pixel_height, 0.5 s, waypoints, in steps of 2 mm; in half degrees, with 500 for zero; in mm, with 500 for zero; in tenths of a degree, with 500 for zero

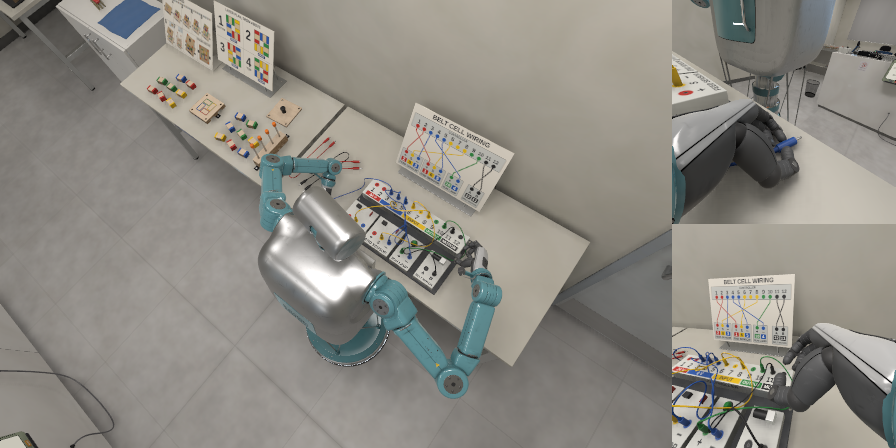R 264 1326 444, -51 70 50, 70 0 72, 9, tips 17 30 106, 18 64 108, 7 44 75. L -312 1570 751, -69 68 -26, -34 0 94, 3, tips 18 -33 106, 19 -58 107, 6 -44 72. Base. Camera 2387, -12 91 39, 99 13 0

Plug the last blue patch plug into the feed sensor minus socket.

R459250531500500500499t500500500m500500500 L312209408500500501497t500493498i501504498m500500496
